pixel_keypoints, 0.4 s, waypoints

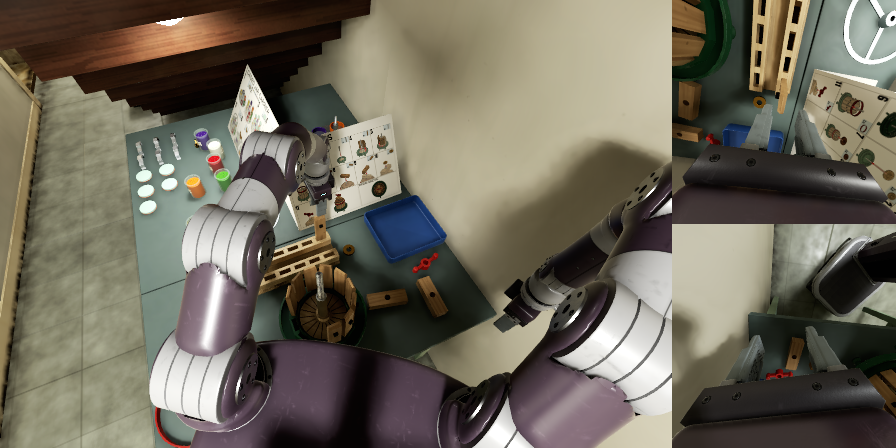R 410 218 765, 0 57 82, -76 53 -37, 60. L -52 -52 951, 0 57 82, -40 -75 52, 34. Base. Camera 970, 0 -56 -83

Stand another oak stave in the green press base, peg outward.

R698610494682622495663655495 L480433499478464499485484499
